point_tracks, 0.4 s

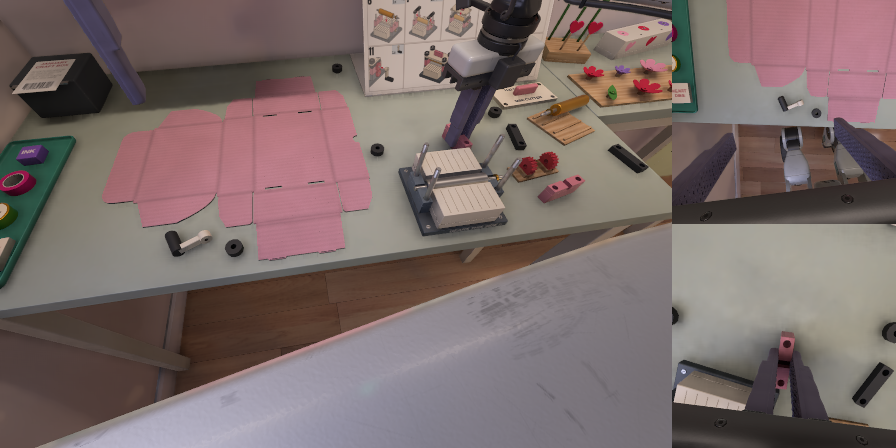R 233 -167 543, 0 55 84, 94 -28 19, 15. L -244 -102 236, 0 54 84, 94 -28 18, 128. Base. Head -19 57. Camera 387, 0 -54 -84
0: (484.7, 73.7, 0.442)
1: (448.8, 137.8, 0.540)
2: (464.7, 133.6, 0.546)
10: (-178.2, -129.0, 0.135)
11: (136.2, 82.9, 0.249)
12: (-66.2, 119.0, 0.222)
base: (0.000, 0.000, 0.000)
head: (-0.340, 0.995)

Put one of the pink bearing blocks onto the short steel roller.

0: (494.8, 54.2, 0.415)
1: (458.7, 124.3, 0.514)
2: (468.2, 122.0, 0.518)
